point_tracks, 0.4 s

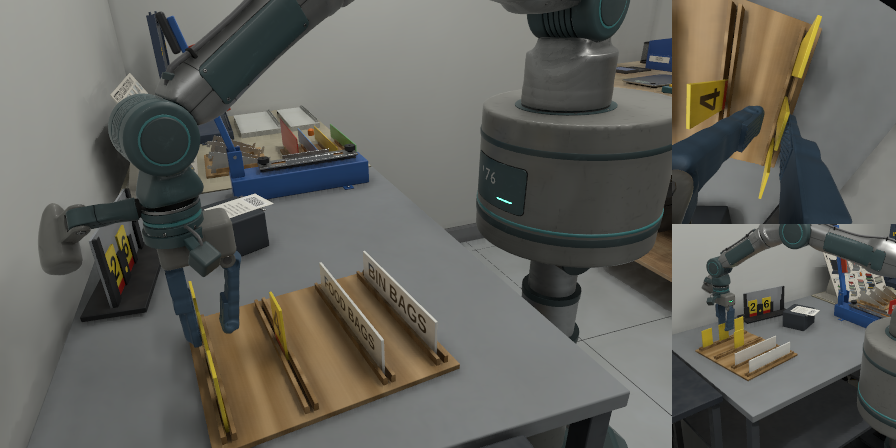R -169 132 594, 7 90 43, -92 22 -32, 26. Base. Camera 437, -7 -90 -43
0: (178.6, 244.2, 0.543)
1: (217.2, 324.5, 0.601)
2: (179.3, 335.3, 0.587)
base: (0.000, 0.000, 0.000)

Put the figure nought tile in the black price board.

0: (178.0, 245.1, 0.542)
1: (208.2, 327.7, 0.598)
2: (187.8, 333.5, 0.590)
